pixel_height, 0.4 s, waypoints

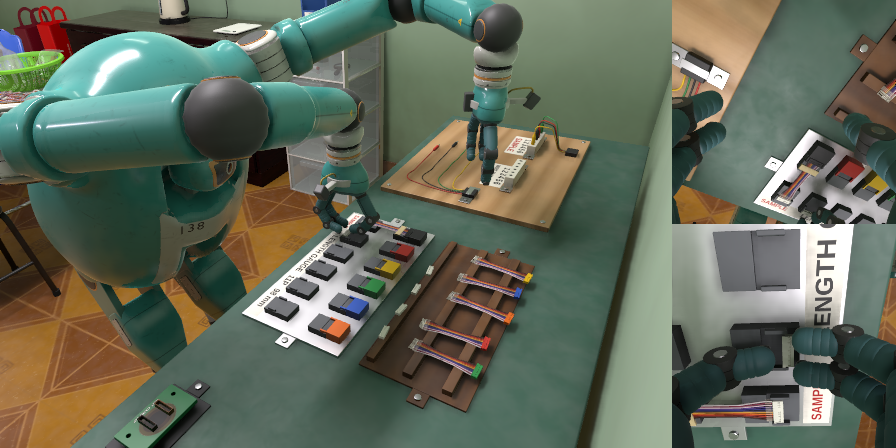R -1 512 779, 1 100 -1, -86 1 52, 10, tips 0 -14 129, 12 13 130, -12 13 130. L 248 403 821, 0 100 -1, -8 -1 -100, 79, tips 0 49 145, 12 -48 146, -12 -48 146. Base. Camera 532, -2 54 84, 100 4 0

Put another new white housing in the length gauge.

R411256024500491501501t500500500i500500500m500500500 L481163128500500500501t500500500i500500500m500500500 B500500500
